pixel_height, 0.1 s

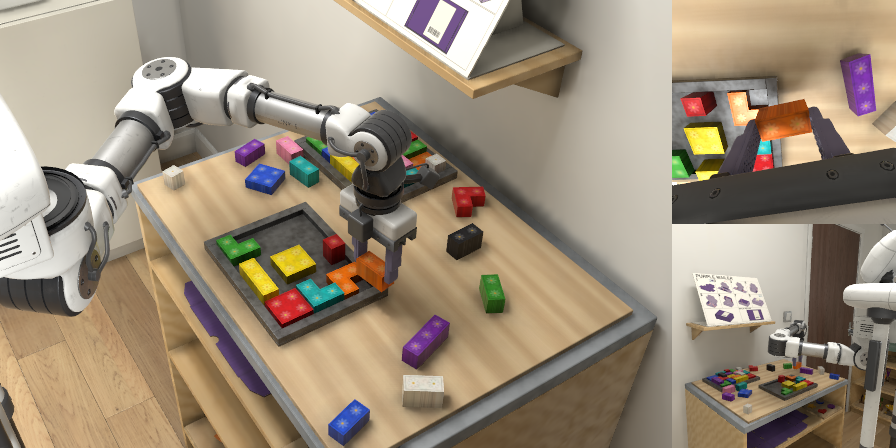R 61 845 887, 1 100 0, 68 0 -73, 54. Base. Camera 953, 0 65 76, 100 0 0

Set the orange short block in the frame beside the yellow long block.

R340253109499507501489 B500500500
